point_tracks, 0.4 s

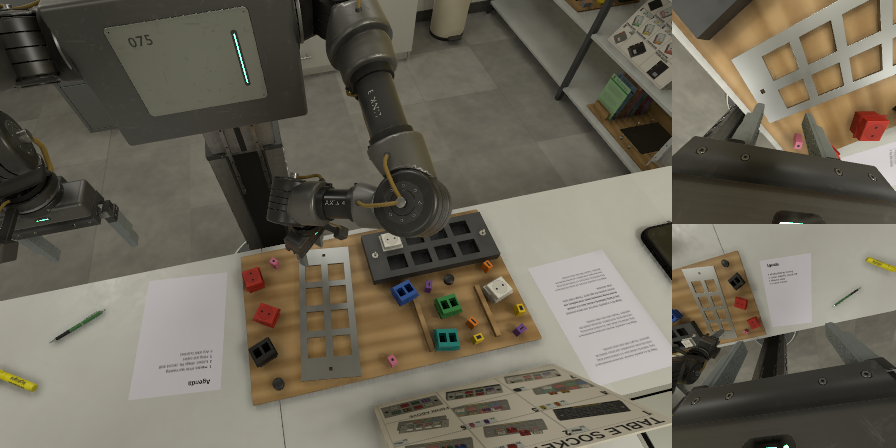R -379 33 604, 4 55 84, -98 20 -8, 110. L -61 69 961, 5 55 84, -55 71 -44, 54. Base. Camera 935, -4 -55 -84
0: (38.4, 198.0, 0.503)
1: (133.6, 236.0, 0.609)
2: (47.9, 252.7, 0.599)
10: (305.2, 224.6, 0.861)
11: (301.8, 262.2, 0.945)
12: (319.0, 240.0, 0.977)
base: (0.000, 0.000, 0.000)

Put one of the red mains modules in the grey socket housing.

0: (38.6, 198.0, 0.503)
1: (133.9, 236.0, 0.609)
2: (48.2, 252.7, 0.599)
10: (255.2, 237.8, 0.850)
11: (252.5, 270.7, 0.941)
12: (279.3, 255.5, 0.960)
